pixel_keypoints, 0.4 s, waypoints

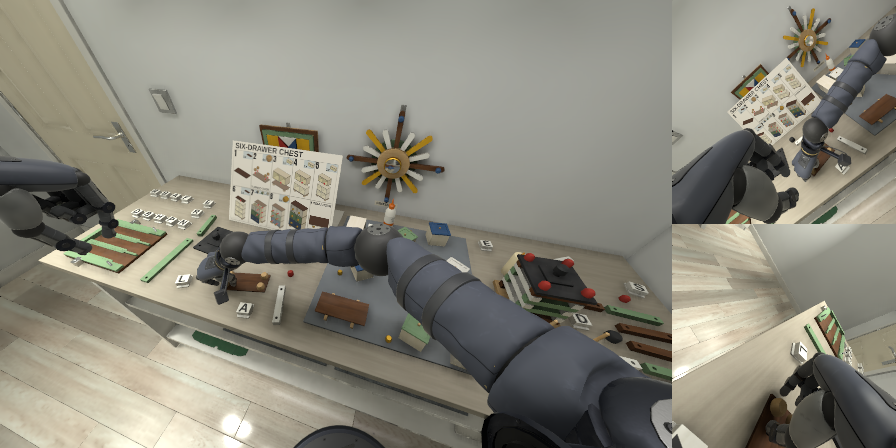R -326 171 651, -2 55 83, -100 -2 -1, 20, tips 15 21 124, 15 70 126, 7 43 69, -10 41 61, -22 40 56. L -328 18 303, 0 74 67, -36 62 -69, 6, tips 15 -32 124, 16 -62 125, 6 -44 74, -10 -40 66, -21 -39 60. Base. Head -14 42. Camera 581, 0 -75 -66

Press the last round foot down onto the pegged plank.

R366557485394582488378582488t500501500i500500500m500500503r500500504l501500501 L172393501246530496271508506t500500500i499499500m500500500r500500500l500500500 B500500500 E502500
